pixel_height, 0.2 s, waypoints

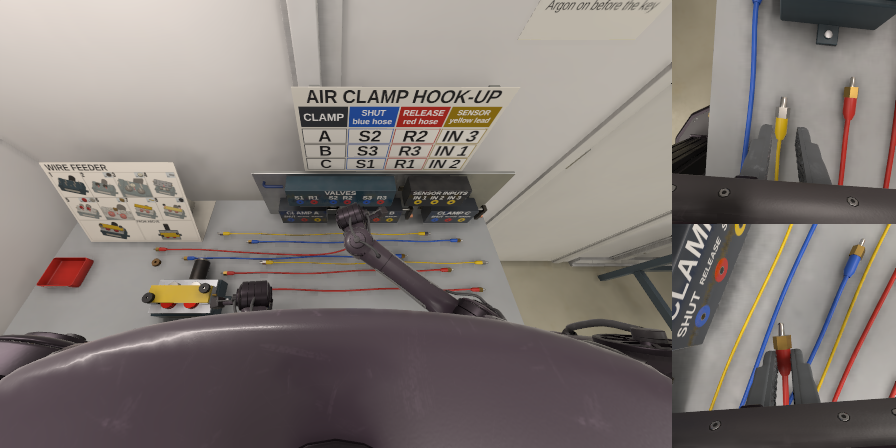R 94 702 337, 26 96 14, 48 0 -88, 12. L -245 726 110, -29 96 0, -1 0 100, 22. Base. Head 0 60. Camera 778, 0 87 50, 100 0 0

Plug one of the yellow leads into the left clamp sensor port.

R364238081499482500488 L255310052 E499499
